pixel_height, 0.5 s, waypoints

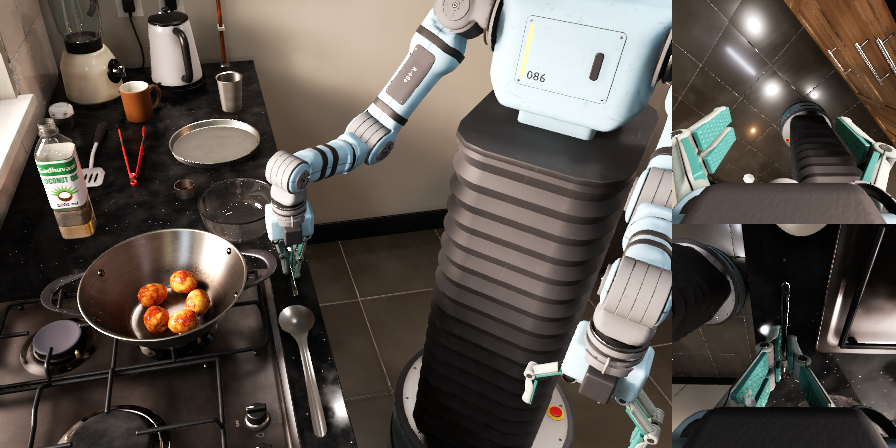R -80 772 877, -2 100 8, -97 0 -23, 5. L 321 652 443, 0 100 0, -84 0 54, 120. Camera 793, 1 61 80, 100 -1 0

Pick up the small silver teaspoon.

R291249048497507508495 L578421141
